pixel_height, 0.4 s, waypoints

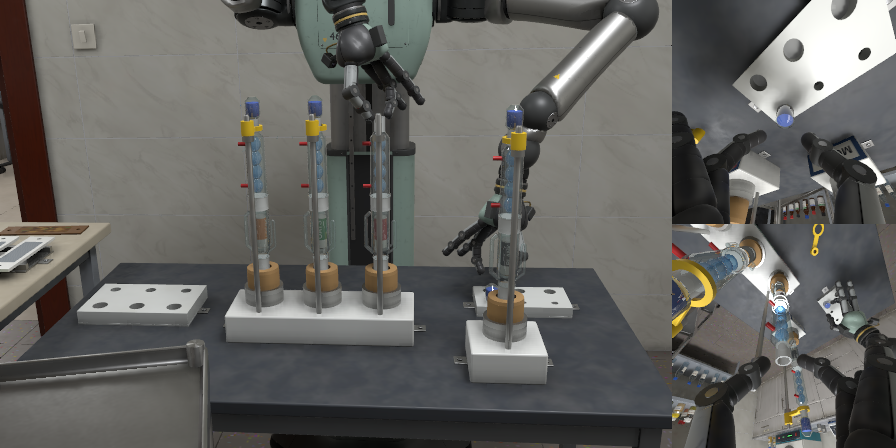R 67 203 1259, 27 94 -22, 69 -3 72, 30, tips 0 -25 144, 23 93 137, 0 23 146, -23 89 140. L 288 524 1319, -21 96 -17, 63 0 -78, 39, tips 0 29 145, 23 -103 129, 0 -28 146, -23 -102 129. Base. Camera 611, -1 31 95, 100 3 0

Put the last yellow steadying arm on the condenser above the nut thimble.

R369097426500498500505t500498500i500509493m500503500r500513490 L492269088500500500501t500500500i500501501m500500500r500500500 B500500500
